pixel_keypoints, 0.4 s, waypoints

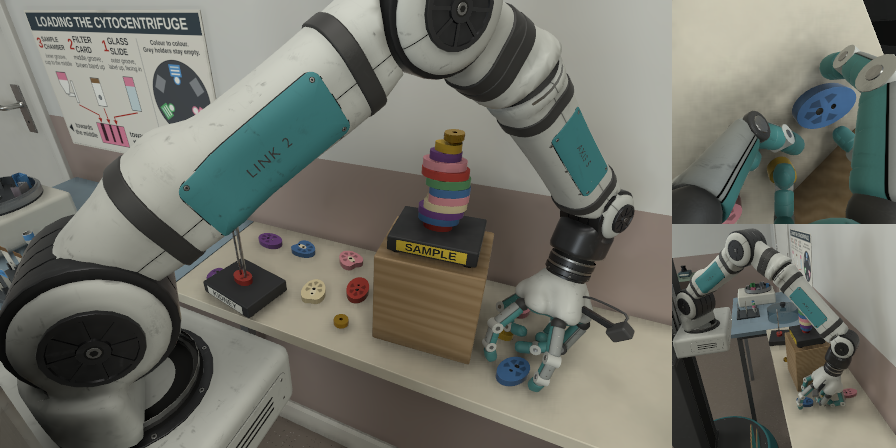R 300 211 640, -24 92 30, -83 -35 42, 51, tips 0 15 127, 56 -18 147, 34 48 146, -16 22 108, -26 -9 109. Camera 523, -3 -86 -51

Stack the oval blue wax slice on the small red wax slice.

R719599500710715502667683498t500500500i491503500m496494500r500500500l500500500
